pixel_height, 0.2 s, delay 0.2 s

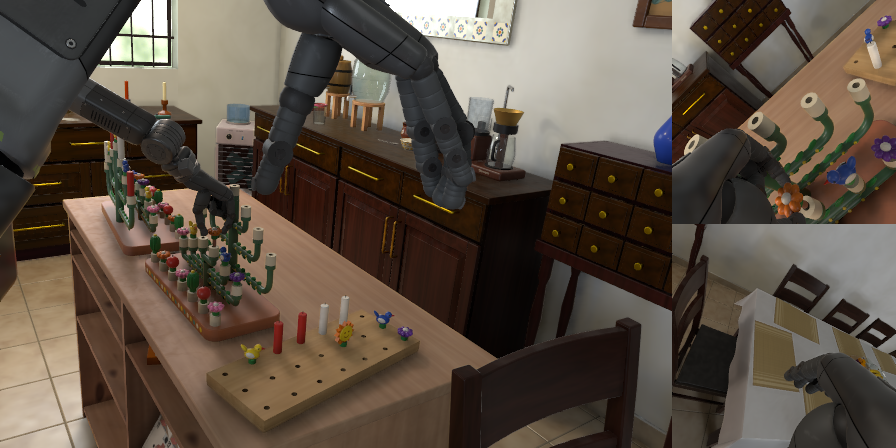R 21 102 378, 0 100 0, 98 0 17, 96, tips 15 -12 123, 21 106 124, 4 106 125, -13 107 122, -28 104 102. L -228 463 1205, 0 100 1, -88 0 -47, 17, tips 15 -24 124, 16 -67 125, 6 -45 63, -11 -43 56, -22 -42 51. Base. Camera 637, 3 34 94, 100 -8 0

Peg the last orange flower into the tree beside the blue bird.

R354179535 L214233163500500500485t501489498i501510498m500501501r500500500l501501501 B500500500
